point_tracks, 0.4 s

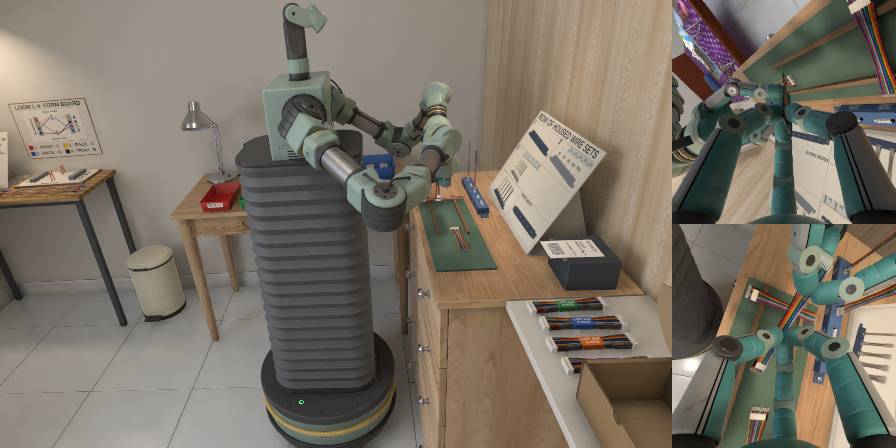R 310 -135 1372, 18 31 93, 98 0 -19, 1, tips 0 -10 147, 7 4 147, -7 5 147. L 310 -188 1402, -6 95 -30, 17 31 94, 0, tips 0 9 146, 5 -4 146, -7 -5 146. Base. Camera 1588, -9 -89 -45
0: (439.9, 160.3, 1.260)
1: (435.0, 178.0, 1.374)
2: (442.3, 177.8, 1.370)
3: (0.000, -0.010, 0.147)
4: (0.007, 0.004, 0.147)
5: (-0.007, 0.005, 0.147)
10: (436.3, 126.6, 1.438)
11: (436.5, 162.9, 1.412)
12: (436.7, 160.1, 1.393)
13: (0.000, 0.009, 0.146)
14: (0.005, -0.004, 0.146)
15: (-0.007, -0.005, 0.146)
base: (0.000, 0.000, 0.000)

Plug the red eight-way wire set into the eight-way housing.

0: (439.9, 160.4, 1.260)
1: (435.2, 178.0, 1.374)
2: (442.1, 177.9, 1.370)
3: (0.000, -0.008, 0.146)
4: (0.005, 0.003, 0.145)
5: (-0.005, 0.003, 0.145)
10: (436.2, 126.5, 1.438)
11: (436.4, 162.8, 1.412)
12: (436.7, 160.0, 1.393)
13: (0.000, -0.002, 0.140)
14: (-0.005, 0.005, 0.138)
15: (0.005, 0.004, 0.138)
